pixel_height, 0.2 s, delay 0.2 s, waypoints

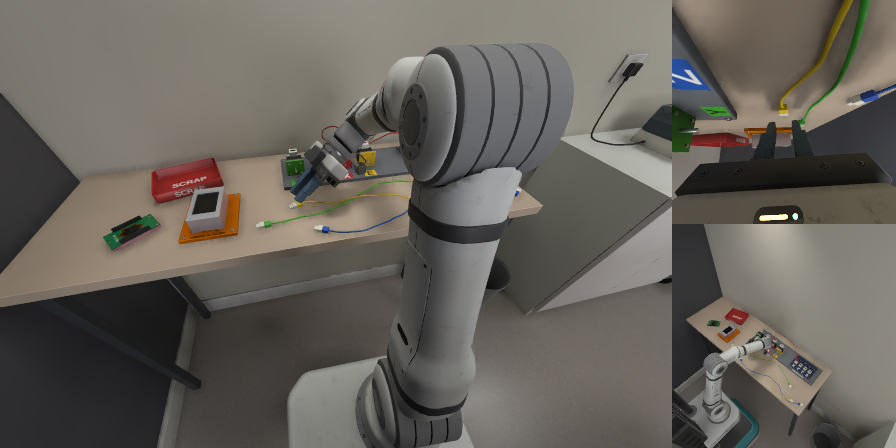R -90 362 465, -69 64 -34, 45 0 -89, 22. Base. Head -10 45. Camera 400, 0 71 71, 100 0 0

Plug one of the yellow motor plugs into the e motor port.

R298200014500500499500 B500500500
